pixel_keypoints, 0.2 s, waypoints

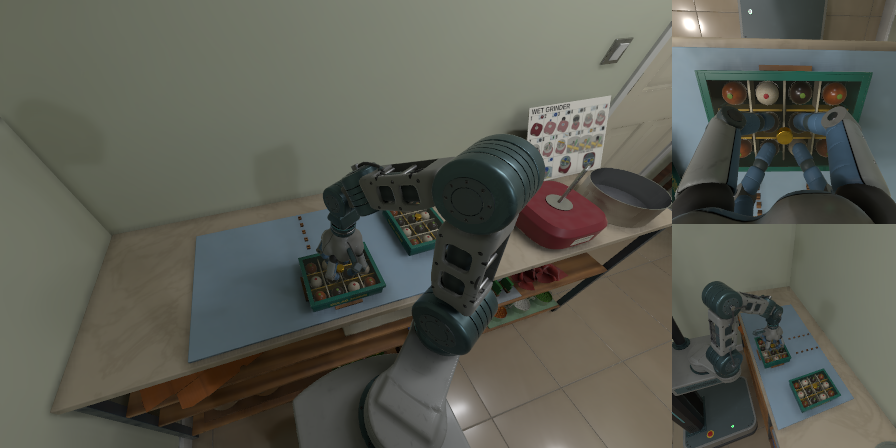R 13 120 751, -2 68 73, -89 -34 30, 42, tips 0 -30 157, 30 0 158, 0 30 157, -30 0 157. Base. Camera 705, 0 -69 -73

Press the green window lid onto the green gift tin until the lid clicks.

R505516485516565485493551488t500500500i501500500m500501500r499500500 B500500500
